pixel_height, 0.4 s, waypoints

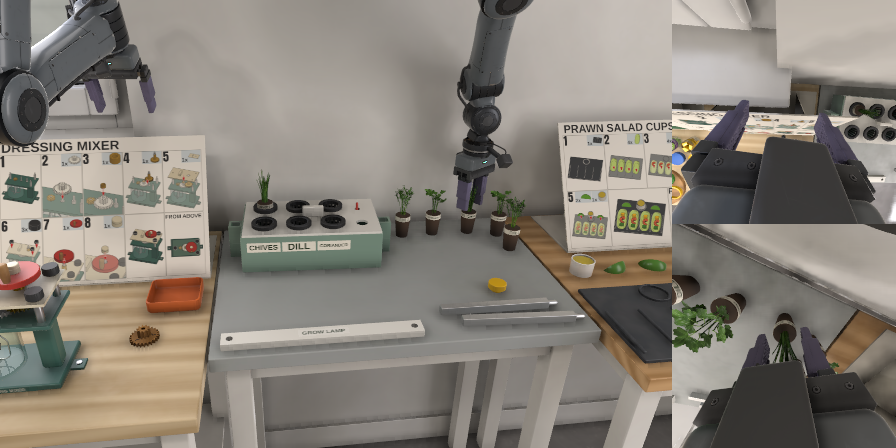R 328 535 1200, -1 100 0, 76 1 65, 46. L -429 285 1112, 0 94 34, 100 0 0, 94. Base. Camera 617, 0 45 89, 100 -1 0

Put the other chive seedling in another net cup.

R468208061500500499498 L125103332 B500500500
